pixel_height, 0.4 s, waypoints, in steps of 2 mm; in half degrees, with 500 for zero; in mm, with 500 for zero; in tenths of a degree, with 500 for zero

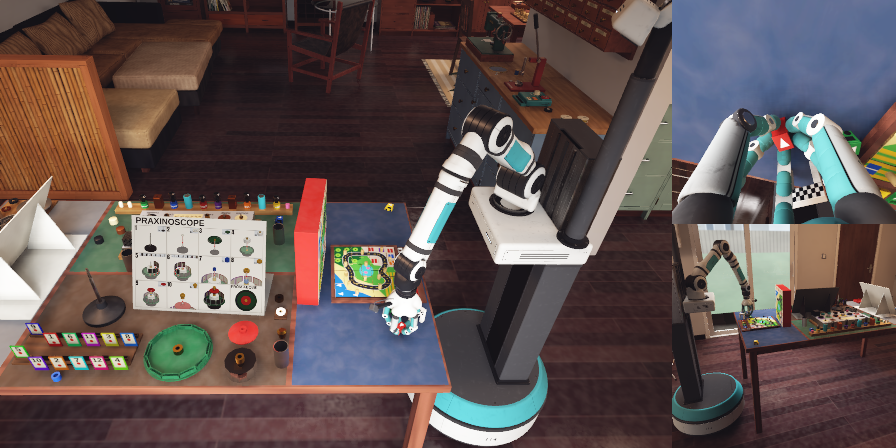R 219 1078 910, 0 100 0, 54 0 84, 27, tips 0 -20 147, 16 -4 147, 11 15 147, -14 20 146, -18 -6 147. Base. Camera 1880, 1 60 80, 100 -2 0

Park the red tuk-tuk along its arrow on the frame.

R399323407500499499478t500512494i482505489m489487491r511484491l519506488 B500500500
